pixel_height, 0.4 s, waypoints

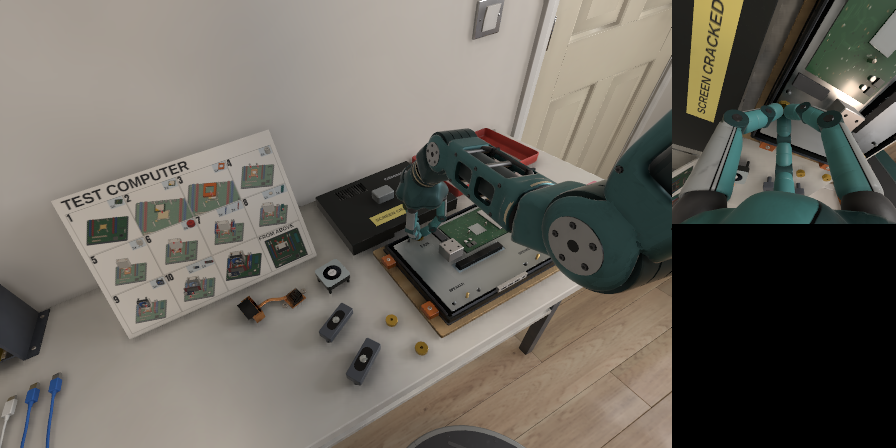R 118 510 515, 0 100 0, 41 0 -91, 3, tips 0 -11 153, 8 5 152, -8 5 152. Base. Camera 559, -9 67 74, 99 13 0

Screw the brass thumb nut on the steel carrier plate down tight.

R418231044500502500510t500496500i507504502m494503502 B500500500
